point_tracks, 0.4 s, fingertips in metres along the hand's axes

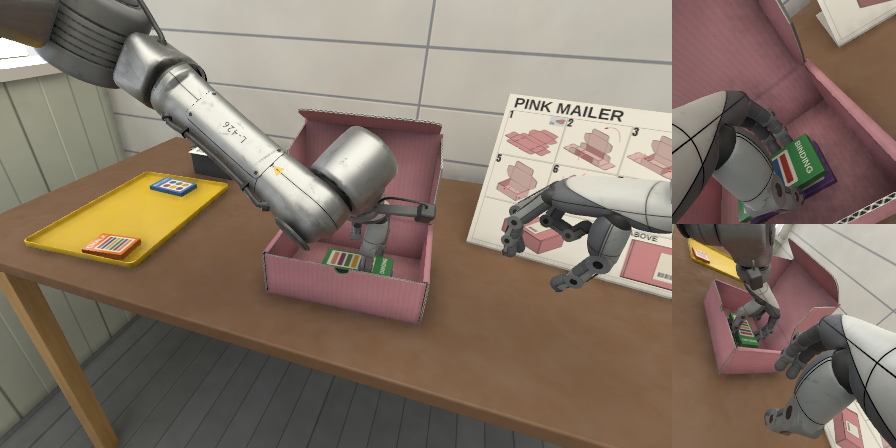R 241 46 435, -18 71 68, -54 -65 53, 44, tips 14 21 134, 26 81 135, 7 81 136, -11 43 71. L 57 62 603, -4 85 52, -25 50 -83, 46, tips 13 -18 134, 26 -80 135, 6 -80 135, -11 -47 60. Base. Camera 411, 3 -85 -52
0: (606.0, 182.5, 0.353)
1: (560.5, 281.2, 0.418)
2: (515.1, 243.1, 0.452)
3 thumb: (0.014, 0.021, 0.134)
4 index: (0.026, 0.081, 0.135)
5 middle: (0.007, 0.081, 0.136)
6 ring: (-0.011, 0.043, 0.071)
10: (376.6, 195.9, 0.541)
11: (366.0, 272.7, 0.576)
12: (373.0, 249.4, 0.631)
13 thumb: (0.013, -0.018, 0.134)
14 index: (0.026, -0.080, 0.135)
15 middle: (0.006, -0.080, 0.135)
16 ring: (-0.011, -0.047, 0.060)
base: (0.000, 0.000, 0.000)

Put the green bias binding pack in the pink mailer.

0: (605.6, 182.5, 0.353)
1: (560.2, 281.2, 0.418)
2: (514.9, 243.0, 0.452)
4 index: (0.027, 0.081, 0.136)
5 middle: (0.007, 0.082, 0.135)
10: (374.9, 203.6, 0.549)
11: (364.9, 279.0, 0.584)
12: (372.1, 255.0, 0.639)
13 thumb: (0.013, -0.017, 0.134)
14 index: (0.026, -0.081, 0.135)
15 middle: (0.006, -0.082, 0.135)
16 ring: (-0.011, -0.046, 0.060)
